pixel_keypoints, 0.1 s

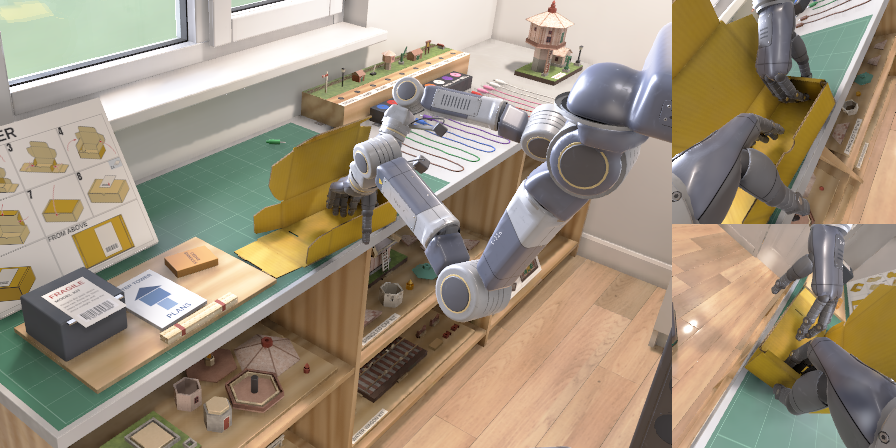R 90 -54 1663, -5 84 53, -64 39 -67, 5, tips 17 40 123, 21 61 125, 4 59 125, -12 59 121, -28 58 109. L 42 -1 1541, -6 86 51, 30 50 -81, 96, tips 15 10 123, 21 -103 125, 5 -102 127, -13 -104 122, -28 -102 103. Base. Camera 1572, 6 -86 -50

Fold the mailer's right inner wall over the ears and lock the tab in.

R544393502543464500538468503t499510497i500496499m500496499r500499500l500500500 L529393489534493492514453488t500496501i500504500m499502498r500504500l500503501 B500500500
